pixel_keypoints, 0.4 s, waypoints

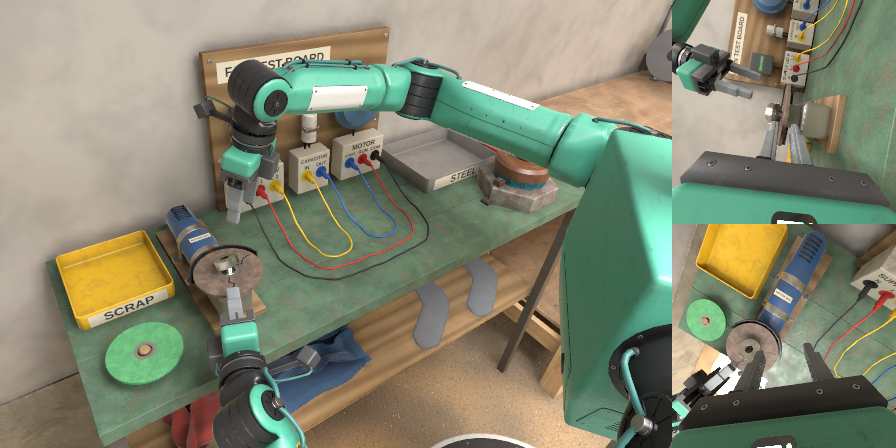R -161 -32 804, -24 77 59, 24 -53 81, 56. L -162 121 743, -27 -60 75, -7 79 61, 17. Camera 656, 6 -79 -61

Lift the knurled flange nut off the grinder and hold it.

R380402498376517483408489476
